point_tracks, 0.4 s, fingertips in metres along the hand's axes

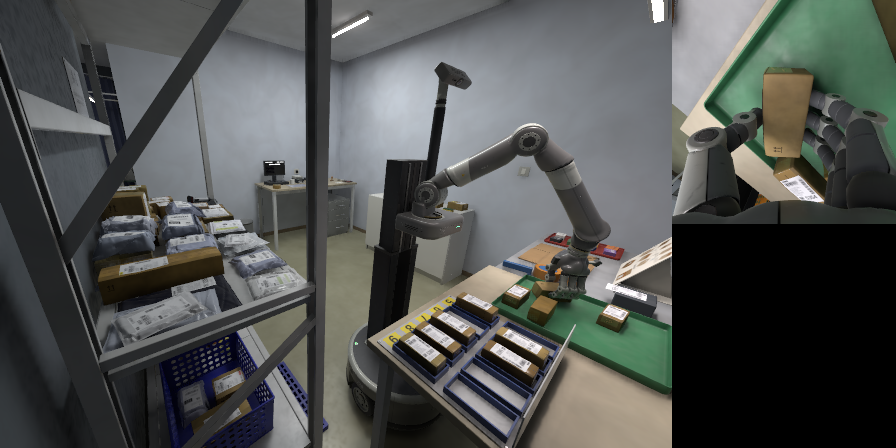R 910 263 1013, -1 87 50, -14 49 -86, 51, tips 0 -37 175, 30 37 178, 0 37 178, -30 37 178. Base. Camera 1434, 3 -95 -31
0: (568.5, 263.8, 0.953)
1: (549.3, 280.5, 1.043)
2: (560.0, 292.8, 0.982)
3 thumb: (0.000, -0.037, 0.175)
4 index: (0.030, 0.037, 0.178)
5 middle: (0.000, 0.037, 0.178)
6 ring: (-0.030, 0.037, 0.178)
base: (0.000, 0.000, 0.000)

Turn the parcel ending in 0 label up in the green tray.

0: (578.1, 273.0, 0.907)
1: (554.7, 282.3, 1.014)
2: (561.2, 294.8, 0.977)
3 thumb: (0.000, -0.023, 0.172)
4 index: (0.030, 0.029, 0.177)
5 middle: (0.000, 0.029, 0.177)
6 ring: (-0.030, 0.029, 0.177)
